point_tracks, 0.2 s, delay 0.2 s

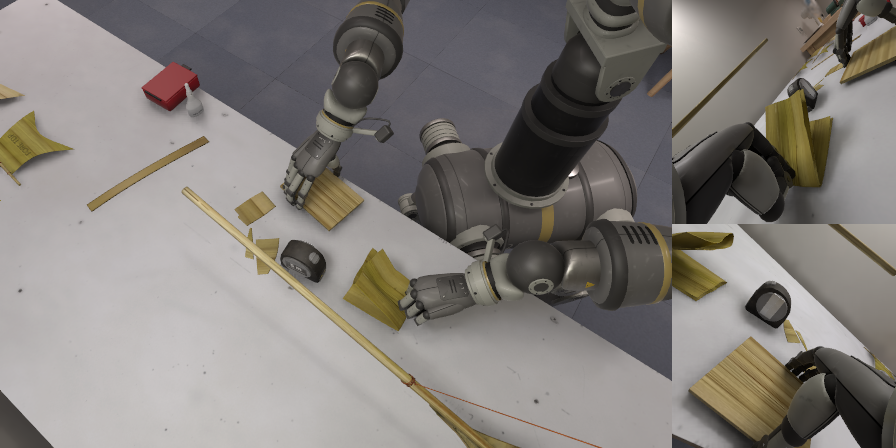R -32 -67 838, -1 49 87, -71 61 -35, 81, tips 13 -8 103, 18 90 103, 3 92 103, -10 91 102, -23 86 87. L 118 128 730, -34 49 80, 93 6 36, 0, tips 18 -37 67, 14 -41 105, 5 -36 62, -8 -33 55, -18 -32 50. Camera 1466, 1 -49 -87
0: (315.9, 145.0, 0.733)
1: (336.8, 171.1, 0.856)
2: (297.0, 202.9, 0.820)
3: (0.013, -0.008, 0.103)
4: (0.018, 0.090, 0.103)
5: (0.003, 0.092, 0.103)
6: (-0.010, 0.091, 0.102)
7: (-0.023, 0.086, 0.087)
10: (449.1, 272.8, 0.634)
11: (414.0, 303.3, 0.734)
12: (403.1, 303.3, 0.727)
13: (0.018, -0.037, 0.067)
14: (0.014, -0.041, 0.105)
15: (0.005, -0.036, 0.062)
16: (-0.008, -0.033, 0.055)
17: (-0.018, -0.032, 0.050)

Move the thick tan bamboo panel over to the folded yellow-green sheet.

0: (313.6, 145.8, 0.721)
1: (333.5, 173.5, 0.842)
2: (296.7, 203.0, 0.810)
3: (0.012, 0.001, 0.104)
4: (0.018, 0.084, 0.104)
5: (0.003, 0.090, 0.104)
6: (-0.010, 0.087, 0.103)
7: (-0.023, 0.087, 0.086)
10: (446.5, 276.2, 0.644)
11: (413.5, 305.8, 0.744)
12: (402.6, 306.0, 0.737)
13: (0.018, -0.038, 0.068)
14: (0.013, -0.046, 0.106)
